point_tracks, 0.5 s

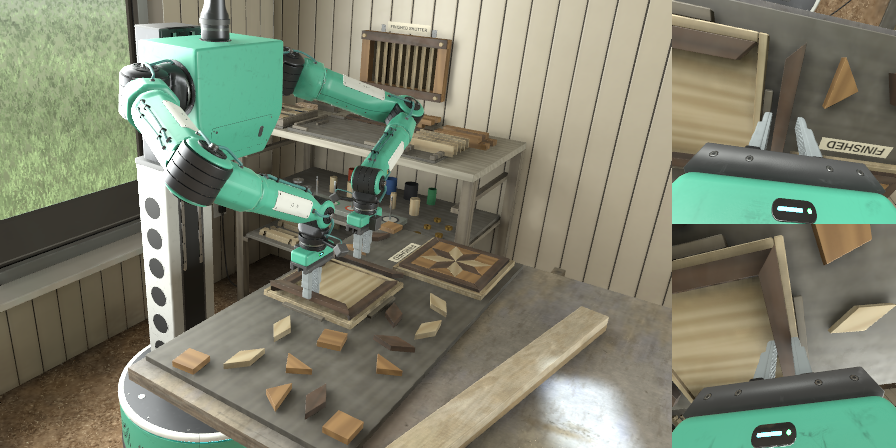R -60 161 1478, -5 92 39, -56 30 -77, 22. L 72 75 1705, -6 92 39, 56 -29 77, 35. Base. Camera 1511, 5 -92 -39
0: (312.1, 244.9, 1.431)
1: (315.3, 286.4, 1.494)
2: (304.9, 293.1, 1.462)
10: (364.1, 210.0, 1.658)
11: (366.0, 246.8, 1.726)
12: (355.5, 253.2, 1.683)
base: (0.000, 0.000, 0.000)

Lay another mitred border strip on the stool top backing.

0: (312.1, 250.1, 1.437)
1: (314.6, 291.7, 1.498)
2: (305.7, 297.6, 1.470)
10: (363.8, 211.8, 1.659)
11: (365.9, 248.4, 1.727)
12: (355.3, 254.9, 1.684)
